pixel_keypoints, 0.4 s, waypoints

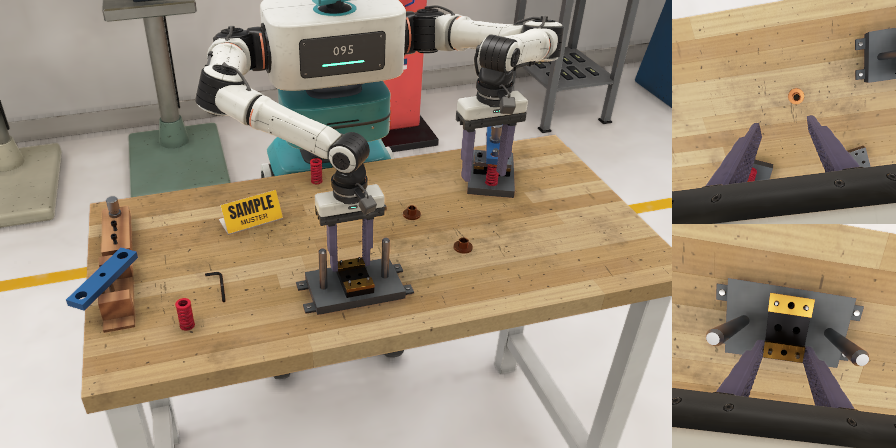R 29 76 1457, 2 80 59, -97 16 -19, 57. L 307 -110 1467, 2 80 60, -97 16 -19, 68. Base. Camera 976, -1 -80 -59

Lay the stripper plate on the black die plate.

R513481499533547500493557498 L652343500 B500500500
